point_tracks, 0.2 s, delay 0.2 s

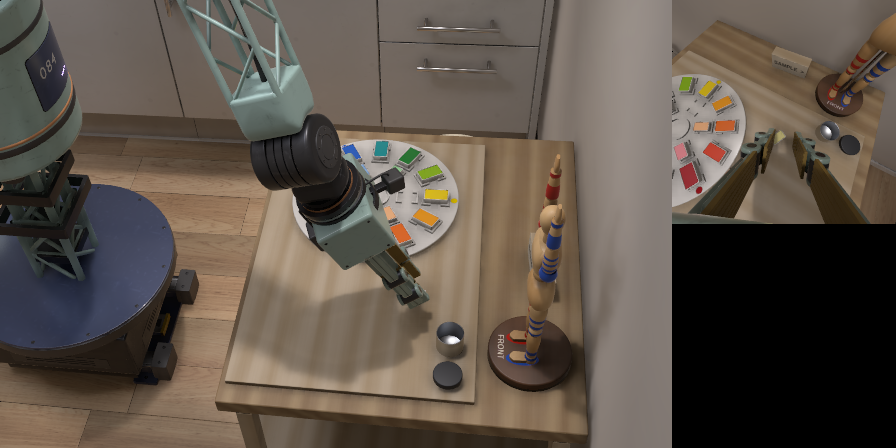R 108 86 1338, 46 51 73, 22 73 -65, 36. Camera 1129, -6 -66 -75
0: (372.9, 241.0, 1.251)
1: (402.8, 266.7, 1.357)
2: (413.0, 295.9, 1.320)

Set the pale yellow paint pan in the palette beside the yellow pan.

0: (383.9, 229.3, 1.256)
1: (409.0, 263.6, 1.359)
2: (411.6, 293.6, 1.322)
